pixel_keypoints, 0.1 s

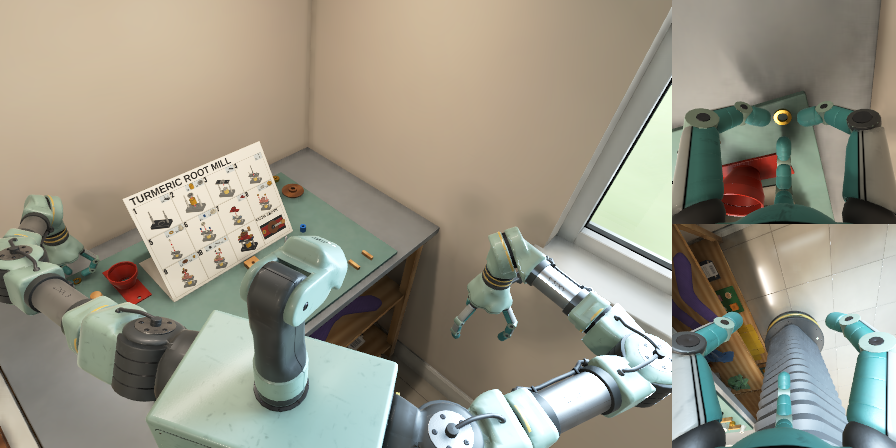R 322 227 1016, -6 75 66, -1 66 -75, 102, tips 0 -59 147, 51 30 147, -51 30 146. L -710 147 1209, -7 74 67, -85 -40 35, 34, tips 0 25 132, 22 -12 132, -21 -13 132. Base. Camera 986, 6 -74 -67

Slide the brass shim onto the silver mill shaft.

R654595500632616497645678502t500500500i500500500m500500500 L228537508234576508250590507t500500500i500500500m500500500 B500500500
